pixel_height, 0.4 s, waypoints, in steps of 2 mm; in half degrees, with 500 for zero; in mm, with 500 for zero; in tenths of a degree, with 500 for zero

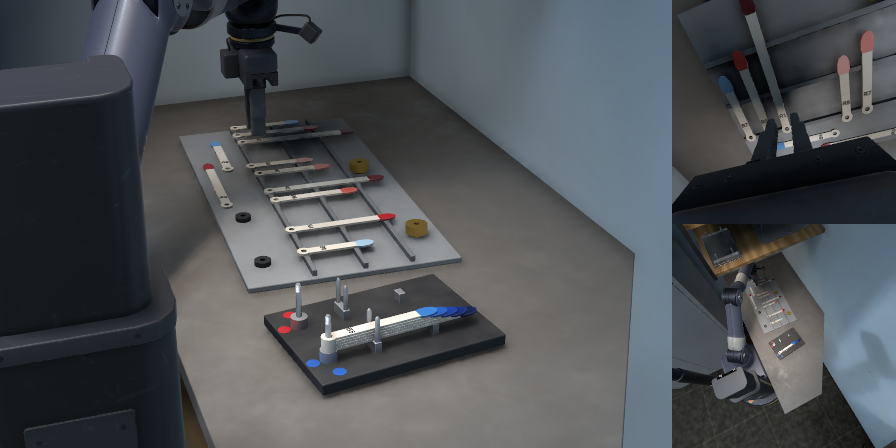R -123 577 1542, 0 100 -1, 28 -1 -96, 21. Base. Camera 1402, 0 43 90, 100 1 0

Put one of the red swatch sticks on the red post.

R257134404 B500500500
